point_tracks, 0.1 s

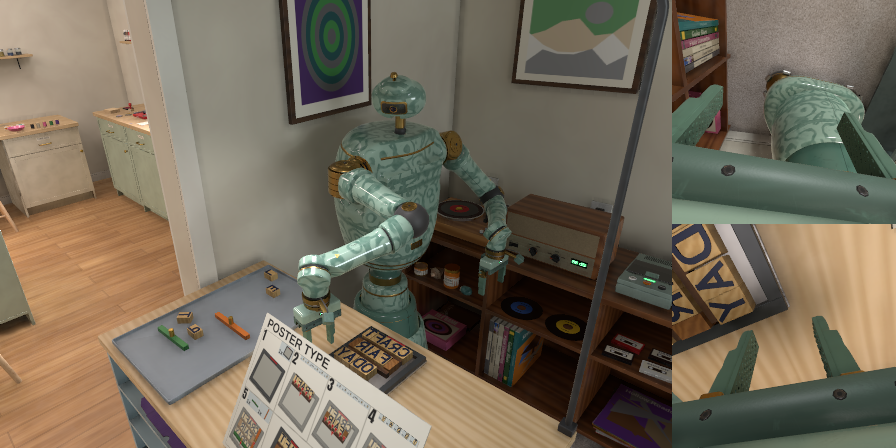R -41 303 1210, 5 90 43, -83 28 -49, 53. L 561 220 1715, 4 90 42, -76 30 -57, 110. Base. Camera 1711, -4 -90 -42
0: (315.9, 302.7, 1.158)
1: (330.8, 336.2, 1.228)
2: (306.6, 347.6, 1.192)
10: (493.8, 254.9, 1.664)
11: (479.8, 290.9, 1.677)
12: (500.4, 277.3, 1.752)
base: (0.000, 0.000, 0.000)

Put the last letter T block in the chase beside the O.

0: (294.4, 297.5, 1.184)
1: (310.5, 331.2, 1.251)
2: (285.2, 340.9, 1.220)
10: (493.7, 254.8, 1.664)
11: (479.8, 290.9, 1.677)
12: (500.4, 277.3, 1.752)
